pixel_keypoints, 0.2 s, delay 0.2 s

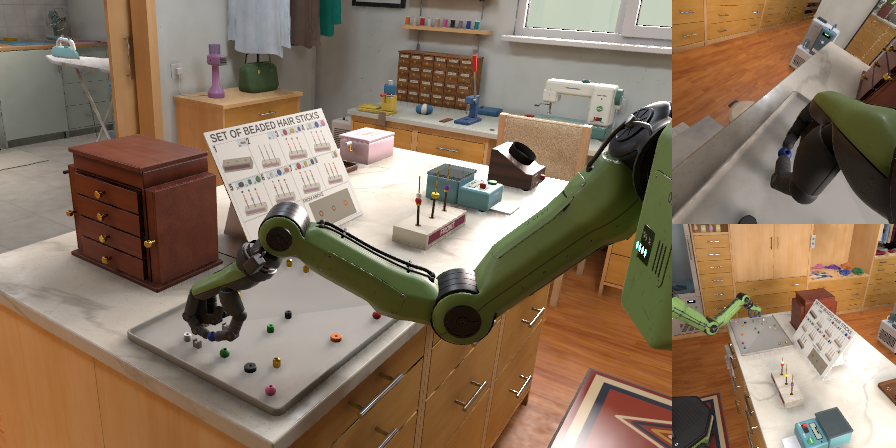R -195 184 944, -9 98 20, -92 -15 35, 3, tips 18 33 106, 18 58 108, 6 44 70, -10 40 62. Base. Camera 551, 4 -93 -36

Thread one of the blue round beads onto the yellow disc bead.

R403503572410609568403606571t500503498i501496498m500500496r500501496 B500500500
